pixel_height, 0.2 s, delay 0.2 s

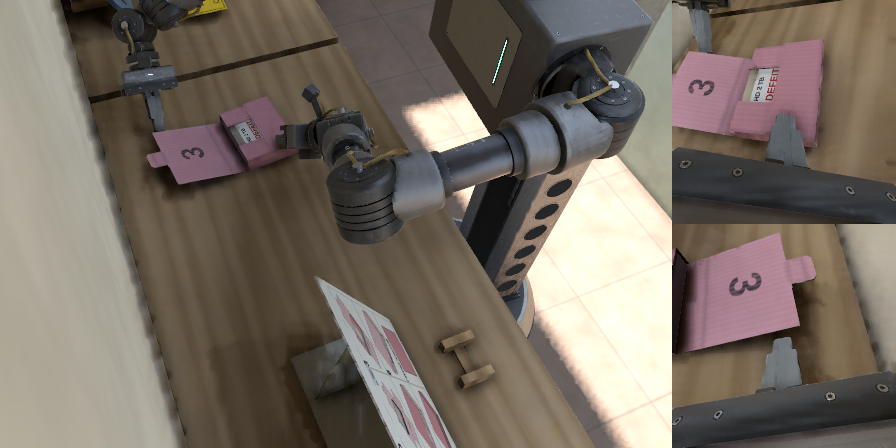R -338 1031 952, 21 69 -69, -85 -21 -47, 0. L -70 1014 910, -61 63 48, 79 43 44, 0. Base. Camera 1062, 4 82 57, 100 -4 0

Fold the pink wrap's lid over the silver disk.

R161132021500500500500 L281139045500500499500 B500500500
